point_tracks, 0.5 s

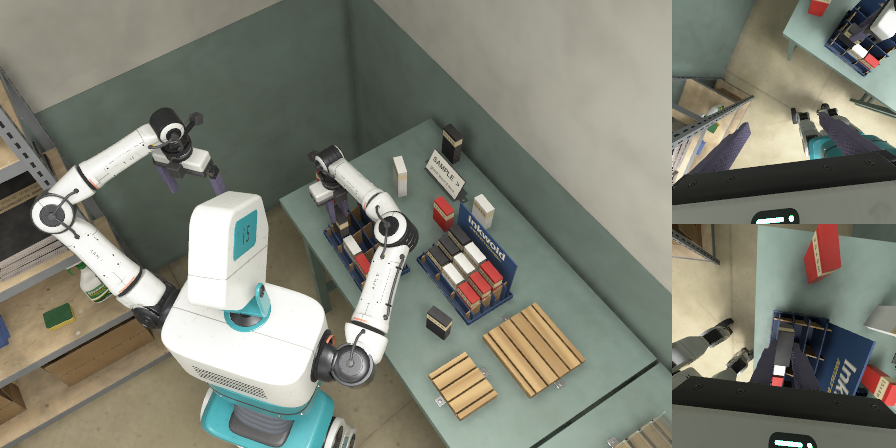R 7 -26 1871, 9 53 84, 87 -45 19, 27. L -346 -77 1627, 8 53 84, 94 24 -24, 128. Base. Camera 1716, -8 -53 -84
0: (333.8, 190.0, 1.770)
1: (330.4, 217.5, 1.867)
2: (344.6, 210.3, 1.876)
10: (184.0, 163.1, 1.526)
11: (223.7, 199.0, 1.609)
12: (171.4, 185.4, 1.645)
base: (0.000, 0.000, 0.000)

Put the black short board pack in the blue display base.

0: (335.5, 199.3, 1.809)
1: (336.0, 223.7, 1.908)
2: (341.9, 220.7, 1.912)
10: (183.9, 163.2, 1.525)
11: (223.7, 199.1, 1.609)
12: (171.4, 185.5, 1.645)
